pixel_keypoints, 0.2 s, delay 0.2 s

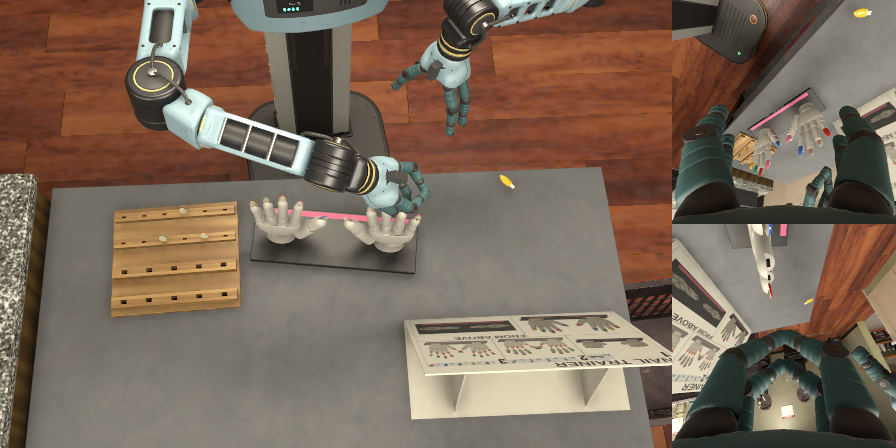R 136 -53 1279, 66 16 73, 3 -98 19, 0, tips 18 -4 129, 19 5 130, -19 5 130, -19 -4 130. L 171 -223 1337, -18 52 84, 71 66 -25, 112, tips 18 66 131, 19 -66 131, -19 -66 131, -19 66 131. Base. Camera 1445, 0 -36 -93

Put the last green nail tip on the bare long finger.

R532445530573475528574455529t500520487i500468475m500470477r500530477 L613247500t500499500i500500500m500500500r500500500 B500500500
